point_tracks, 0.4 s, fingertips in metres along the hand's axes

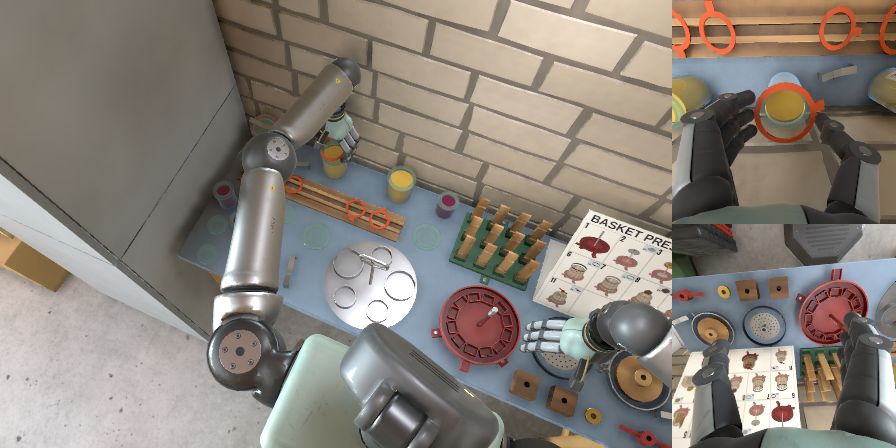R 455 256 1001, 1 42 91, -91 -37 18, 126, tips 0 -75 145, 23 74 147, 0 74 147, -23 74 147. L -5 -211 1358, 1 41 91, -87 -45 21, 71, tips 0 46 145, 23 -40 147, 0 -42 147, -23 -40 147. Base. Camera 1291, -1 -41 -91
0: (590.6, 339.0, 0.892)
1: (600.3, 366.8, 0.988)
2: (527.5, 336.5, 1.014)
3 thumb: (0.000, -0.075, 0.145)
4 index: (0.023, 0.074, 0.147)
5 middle: (0.000, 0.074, 0.147)
6 ring: (-0.023, 0.074, 0.147)
10: (332.5, 118.3, 1.248)
11: (318.4, 138.1, 1.367)
12: (347.7, 152.0, 1.348)
13 thumb: (0.000, 0.046, 0.145)
14 index: (0.023, -0.040, 0.147)
15 middle: (0.000, -0.042, 0.147)
16 ring: (-0.023, -0.040, 0.147)
base: (0.000, 0.000, 0.000)

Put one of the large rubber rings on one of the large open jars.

0: (590.6, 338.9, 0.892)
1: (600.3, 366.8, 0.988)
2: (527.4, 336.5, 1.015)
10: (334.0, 115.5, 1.257)
11: (319.1, 137.8, 1.373)
12: (349.6, 147.1, 1.359)
13 thumb: (0.000, 0.045, 0.145)
15 middle: (0.000, -0.041, 0.147)
